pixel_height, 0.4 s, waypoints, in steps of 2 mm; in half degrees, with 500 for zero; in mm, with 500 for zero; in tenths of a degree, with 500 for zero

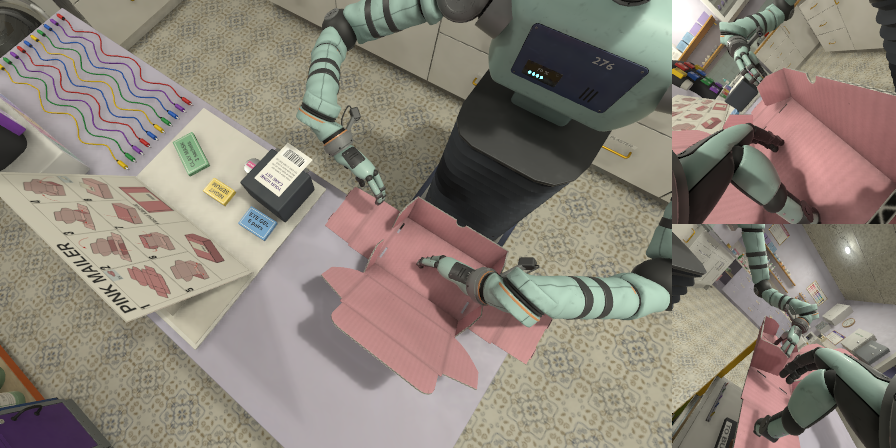R 19 683 312, 21 92 -32, 56 -38 -73, 57, tips 13 3 104, 17 72 105, 4 73 105. L 168 728 131, -2 100 1, 82 2 -57, 81, tips 13 8 103, 18 -89 104, 3 -90 105. Base. Camera 1591, -8 94 33, 100 9 0

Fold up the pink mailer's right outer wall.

R382179438440525465488t500505500i500498500m500498500 L443274428499500497500t500498501i500500500m502503501 B500500500
